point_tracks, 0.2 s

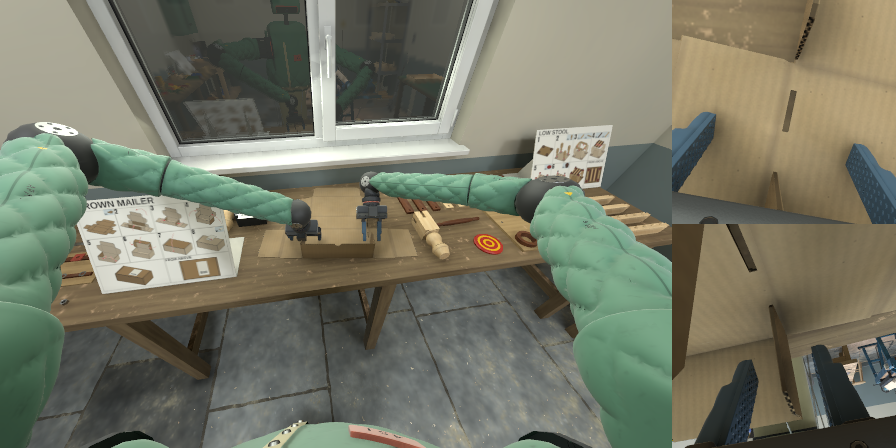R 134 53 842, 0 100 -6, 100 0 0, 42. L -121 54 892, 0 41 91, 100 0 0, 99. Base. Head 0 43. Camera 670, 0 -73 -69
0: (370.3, 205.4, 0.849)
1: (362.5, 237.2, 0.842)
2: (378.9, 237.1, 0.843)
10: (300.4, 224.3, 0.782)
11: (319.6, 236.4, 0.892)
12: (289.6, 236.5, 0.891)
base: (0.000, 0.000, 0.000)
head: (0.000, 0.749)

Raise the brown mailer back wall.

0: (370.1, 198.4, 0.860)
1: (362.3, 229.7, 0.852)
2: (378.6, 229.7, 0.852)
10: (300.1, 227.8, 0.786)
11: (319.3, 238.8, 0.896)
12: (289.5, 238.8, 0.896)
